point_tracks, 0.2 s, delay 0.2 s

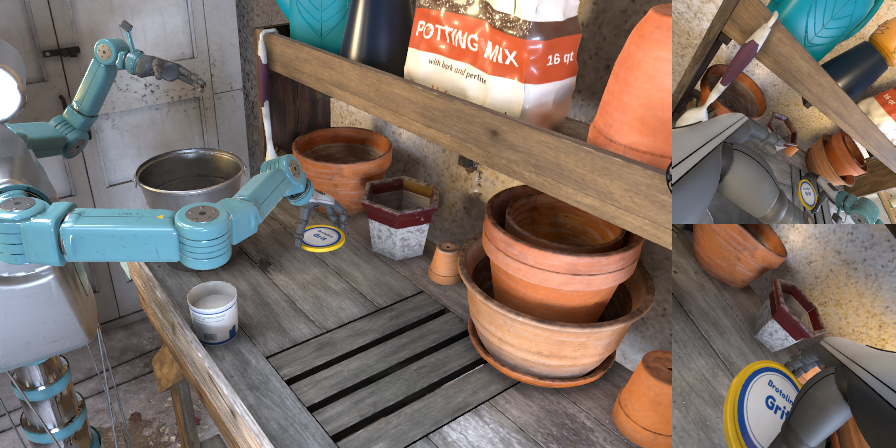R -35 24 1433, 7 89 46, 72 -36 59, 96, tips 14 -23 117, 21 105 124, 4 106 125. L -388 -358 1529, 56 52 -64, -74 -3 -67, 96, tips 15 12 123, 21 -106 124, 4 -106 125. Camera 915, -1 -87 -49
0: (315.6, 186.5, 1.379)
1: (301.4, 242.8, 1.399)
2: (337.7, 224.3, 1.468)
3: (0.014, -0.023, 0.117)
4: (0.021, 0.105, 0.124)
5: (0.004, 0.106, 0.125)
10: (161.2, 62.9, 1.606)
11: (157.8, 75.4, 1.490)
12: (200.2, 83.8, 1.568)
13: (0.015, 0.012, 0.123)
14: (0.021, -0.106, 0.124)
15: (0.004, -0.106, 0.125)

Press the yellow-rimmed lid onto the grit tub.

0: (274.9, 195.1, 1.338)
1: (265.4, 254.6, 1.352)
2: (296.0, 231.5, 1.436)
3: (0.014, -0.021, 0.118)
4: (0.021, 0.100, 0.126)
10: (160.9, 62.7, 1.606)
11: (157.5, 75.2, 1.490)
12: (199.9, 83.7, 1.568)
